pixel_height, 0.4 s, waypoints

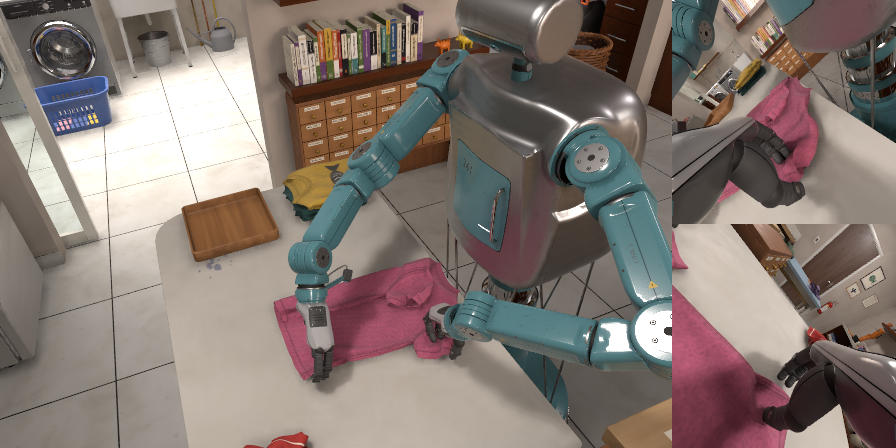R -100 879 673, -18 98 -7, 21 -4 -98, 42, tips 15 18 124, 21 75 126, 4 75 125. L 167 876 705, 0 100 0, 41 0 -91, 39, tips 15 -20 124, 21 -74 125, 4 -74 125. Base. Camera 899, -4 61 79, 100 7 0

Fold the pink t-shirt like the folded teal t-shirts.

R317363017500500500501t500500500i500500500m500500500 L445345019500500500501t500500500i500500500m500500500 B500500500
